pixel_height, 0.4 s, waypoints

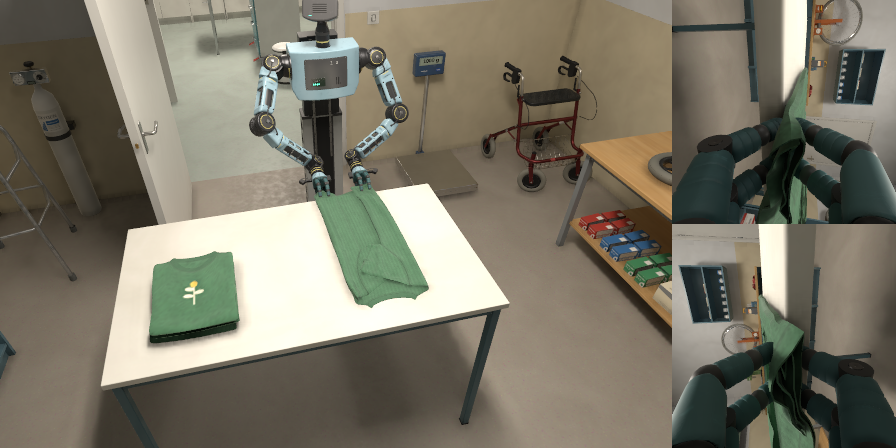R -80 1212 1696, 23 17 -96, -4 99 17, 2, tips 18 -11 128, 19 7 127, -19 8 128, -19 -9 128. L 102 1212 1741, 22 16 -96, 4 -99 -16, 1, tips 19 11 129, 19 -6 128, -19 -8 129, -19 9 129. Base. Camera 1215, -1 63 78, 100 2 0

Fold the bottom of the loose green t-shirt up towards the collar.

R323196002500500500498t500519491i500475484m500472482r500528482 L365189001501500500499t500480490i500528482m500529480r500470481 B500500500
